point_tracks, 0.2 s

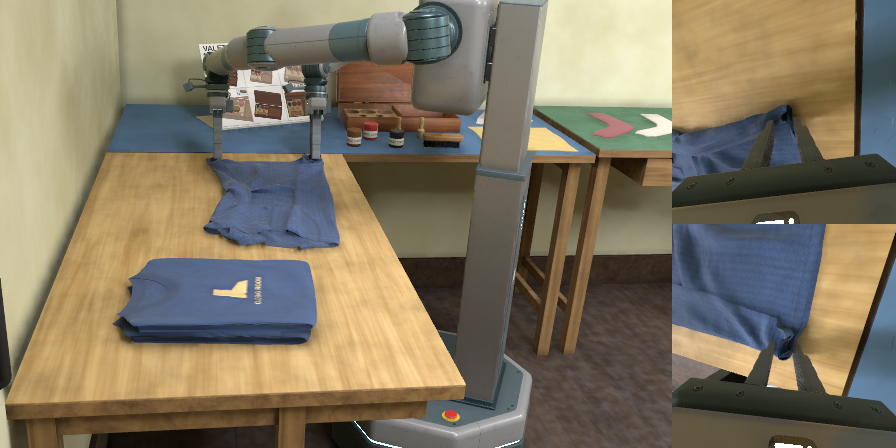R -63 -206 2341, -1 99 11, -15 -11 98, 34. L -346 -204 2298, -1 99 13, -15 -13 98, 34. Base. Camera 710, 5 -93 -37
0: (314.4, 113.2, 2.328)
1: (315.1, 154.0, 2.315)
2: (312.8, 153.6, 2.368)
10: (216.7, 111.9, 2.282)
11: (217.0, 152.9, 2.325)
12: (217.0, 153.7, 2.271)
base: (0.000, 0.000, 0.000)

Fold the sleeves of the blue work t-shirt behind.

0: (313.6, 103.0, 2.333)
1: (314.9, 143.5, 2.317)
2: (312.0, 143.6, 2.373)
10: (216.8, 101.5, 2.268)
11: (216.9, 142.1, 2.319)
12: (217.5, 144.0, 2.264)
base: (0.000, 0.000, -0.001)
